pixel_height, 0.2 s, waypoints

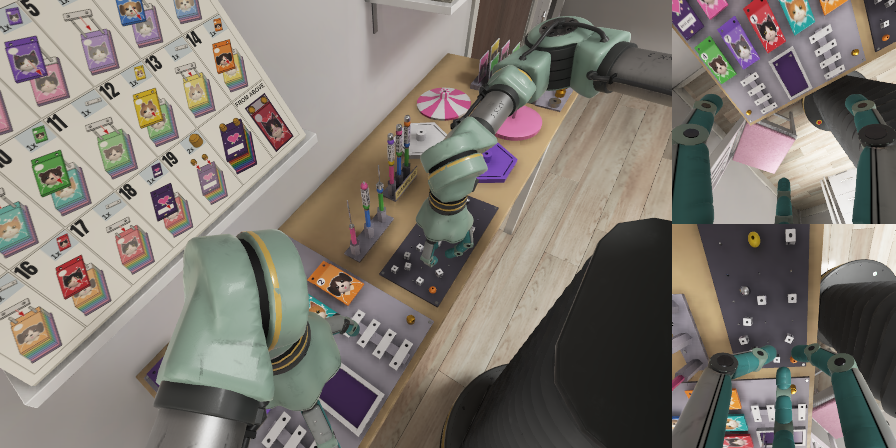R 118 620 392, 0 100 0, 33 0 -94, 22, tips 0 -19 146, 16 9 147, -17 9 147. L -91 443 109, 0 100 0, 60 0 80, 142, tips 0 82 147, 71 -41 147, -71 -41 147. Camera 699, -11 79 61, 99 14 0

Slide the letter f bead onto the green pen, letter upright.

R440263046500488500501t500500500i500500500m501500500 L310384257
